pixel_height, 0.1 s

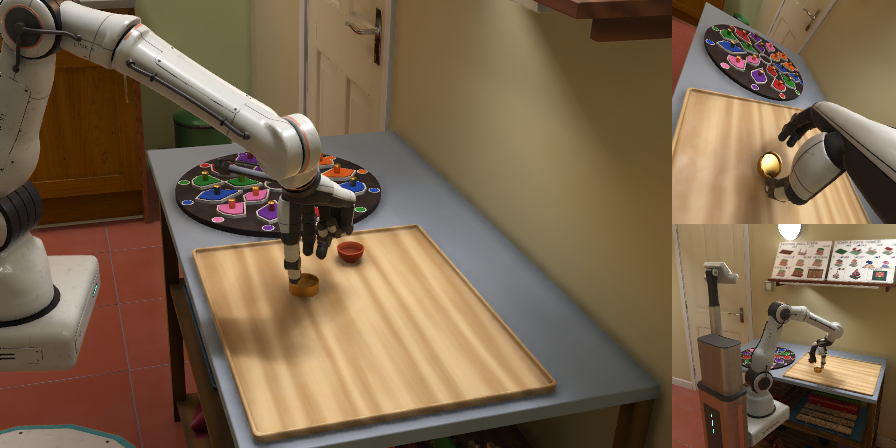R -36 723 1363, 1 100 0, 32 0 95, 75, tips 21 18 177, 34 115 178, 9 114 178, -14 57 94, -30 55 84. Base. Camera 789, 1 43 90, 100 -2 0

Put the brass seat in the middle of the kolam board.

R304259064500500500498t500503500i500497500m500497500r500500500l500501500 B500500500
